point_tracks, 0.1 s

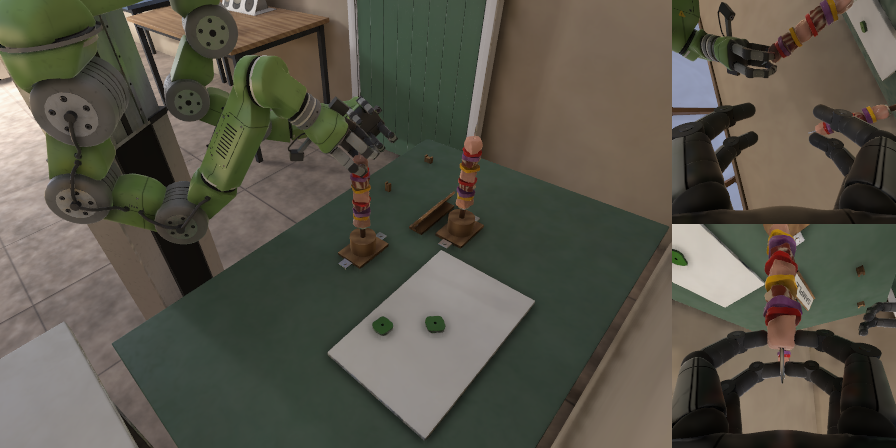R 66 -130 800, 74 41 54, -21 -62 76, 22, tips 19 -21 131, 18 16 131, -18 7 128, -18 -7 128. L 93 -224 960, 14 39 -91, 66 65 38, 60, tips 18 38 139, 18 -38 138, -18 -38 138, -18 38 139. Base. Camera 670, -7 -76 -65
0: (322.4, 124.0, 0.736)
1: (371.5, 162.1, 0.784)
2: (365.8, 151.5, 0.816)
3: (0.019, -0.021, 0.131)
4: (0.018, 0.016, 0.131)
5: (-0.018, 0.007, 0.128)
6: (-0.018, -0.007, 0.128)
10: (364.4, 119.7, 1.069)
11: (385.1, 140.2, 0.975)
12: (363.8, 115.1, 0.945)
13: (0.018, 0.038, 0.139)
14: (0.018, -0.038, 0.138)
15: (-0.018, -0.038, 0.138)
16: (-0.018, 0.038, 0.139)
base: (0.000, 0.000, 0.000)

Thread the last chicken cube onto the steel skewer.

0: (322.4, 123.8, 0.735)
1: (370.5, 160.0, 0.790)
2: (366.8, 153.3, 0.810)
3: (0.019, -0.019, 0.129)
4: (0.019, 0.012, 0.129)
10: (364.4, 119.6, 1.069)
11: (385.0, 140.1, 0.975)
12: (363.8, 115.1, 0.945)
15: (-0.018, -0.038, 0.139)
